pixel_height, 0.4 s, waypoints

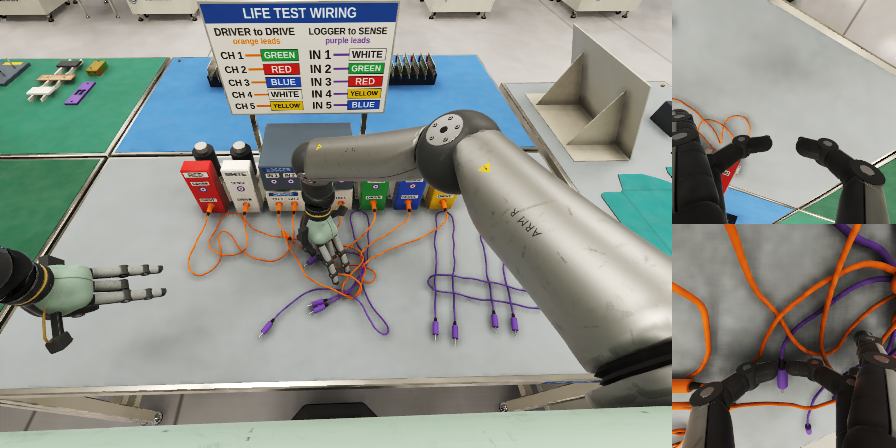R -48 687 402, -5 97 -23, 76 -12 -65, 6, tips 0 -15 129, 23 83 143, 0 9 131, -23 84 143. L -425 540 219, 2 97 22, -92 11 -37, 24, tips 0 22 129, 23 -100 131, 0 -20 130, -23 -103 129. Base. Head -2 53. Camera 693, 0 80 60, 100 0 0

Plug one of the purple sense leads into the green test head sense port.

R316257005500500501517t500494500i500520486m500510499r500519486 L106302153500500500501t500500500i500498498m500500500r500501501 B500500500
